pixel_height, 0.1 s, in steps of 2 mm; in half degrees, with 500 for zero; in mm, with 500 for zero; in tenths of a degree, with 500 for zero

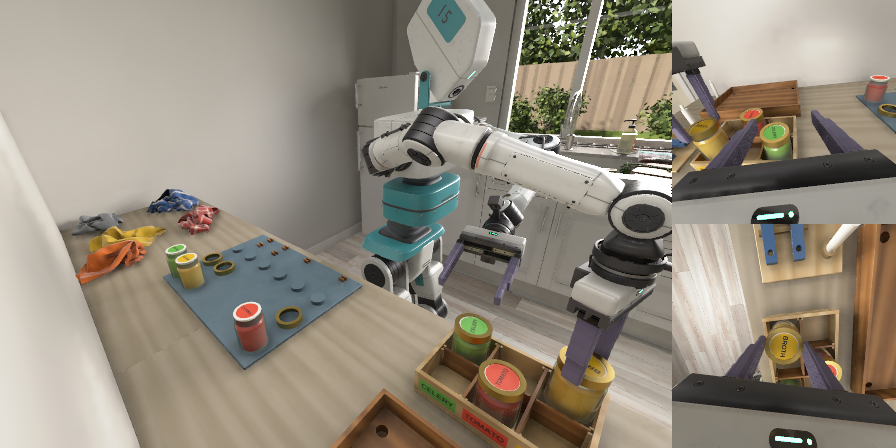R 363 421 343, 0 100 0, -88 0 -48, 67. L 248 398 517, -62 27 -74, -77 -1 64, 99. Base. Camera 1419, -3 42 91, 100 7 0

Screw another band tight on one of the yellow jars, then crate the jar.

R581369490500500500494 L468286511
